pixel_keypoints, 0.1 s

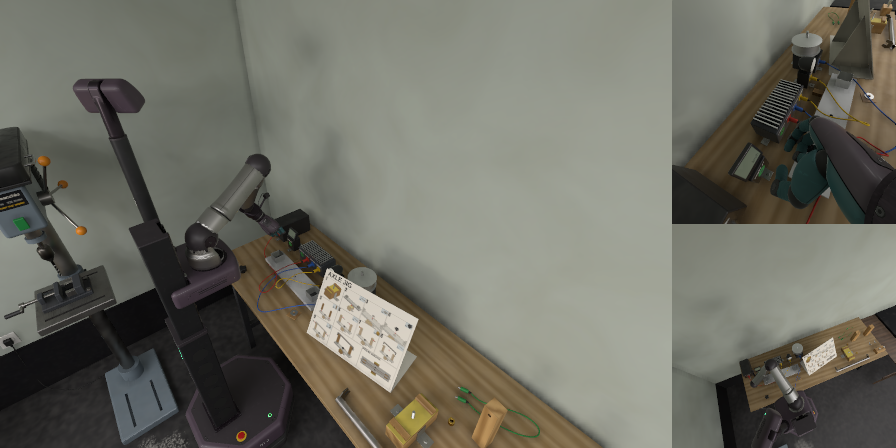R -290 30 1816, 27 34 90, 71 55 -43, 11, tips 17 29 106, 17 65 108, 6 43 74, -10 40 66, -21 39 59. Base. Camera 1229, -3 -82 -57

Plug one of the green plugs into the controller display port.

R438494472450504471452506474t499500499i500500500m500500500r500500500l500500500 B500500500
